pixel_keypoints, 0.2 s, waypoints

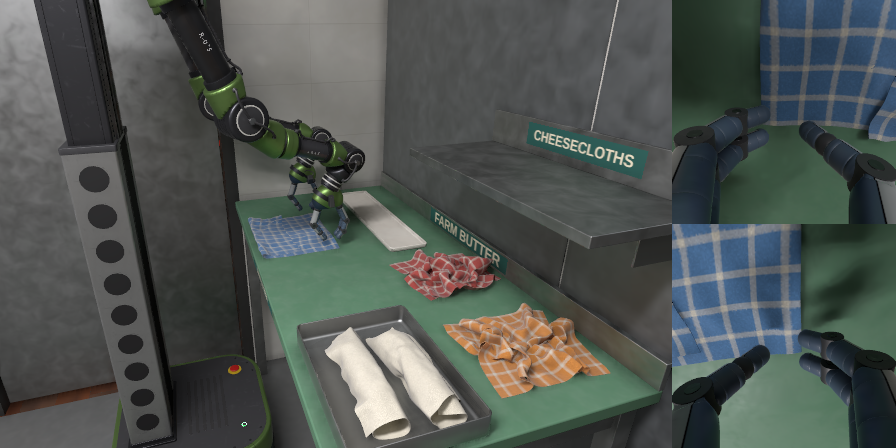R -15 30 1354, 8 91 40, 95 -20 26, 25, tips 0 -21 145, 12 21 147, -12 21 146. L -104 -65 1584, 8 91 40, -95 20 -26, 25, tips 0 22 145, 12 -20 147, -12 -20 147. Base. Camera 1393, -1 -92 -39

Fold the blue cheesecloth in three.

R490457500486517499502511501t500499500i500500500m500501500 L466421500464471501475469499t500500500i500500500m500500500 B500500500
